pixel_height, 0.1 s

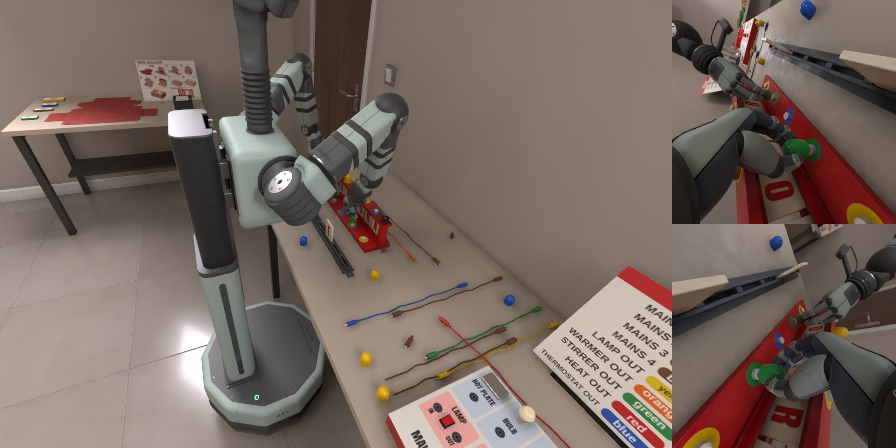R 107 654 936, 26 96 11, -40 0 91, 17, tips 12 23 104, 20 52 105, 5 53 105, -9 36 47. L 36 655 1100, 25 96 11, -40 0 92, 18, tips 13 -23 104, 20 -53 105, 5 -53 105, -8 -36 47. Base. Camera 714, 4 60 80, 100 -7 0

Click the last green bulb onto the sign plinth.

R352215059500500500485t501521493i498490497m500489495r500500500 L333191058500500500486t502479493i498511496m500511495r500500500 B500500500
